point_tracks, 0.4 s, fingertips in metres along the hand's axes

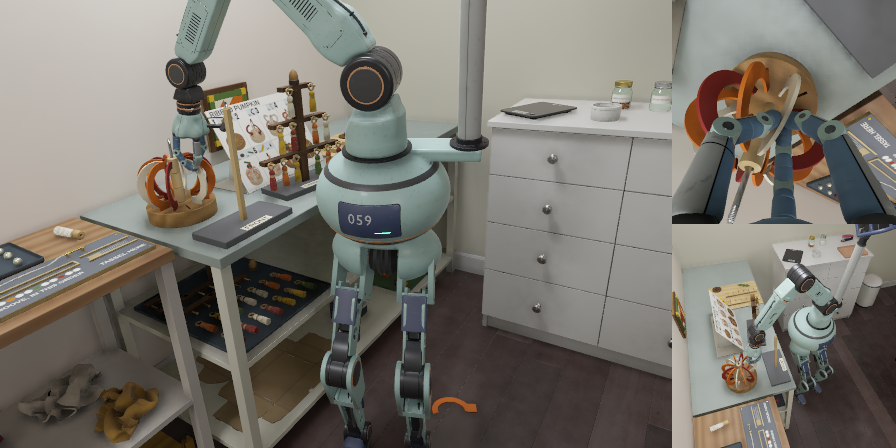R -389 -159 1351, -7 87 49, -43 42 -80, 1, tips 0 -11 146, 5 3 146, -7 3 146. Base. Camera 1283, -7 -91 -40
0: (189.0, 121.9, 1.292)
1: (194.7, 163.3, 1.359)
2: (189.6, 165.8, 1.343)
3 thumb: (0.000, -0.011, 0.146)
4 index: (0.005, 0.003, 0.146)
5 middle: (-0.007, 0.003, 0.146)
base: (0.000, 0.000, 0.000)

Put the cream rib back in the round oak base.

0: (188.7, 121.8, 1.292)
1: (194.4, 163.2, 1.359)
2: (189.5, 165.6, 1.343)
3 thumb: (0.000, -0.013, 0.146)
4 index: (0.006, 0.004, 0.146)
5 middle: (-0.008, 0.004, 0.146)
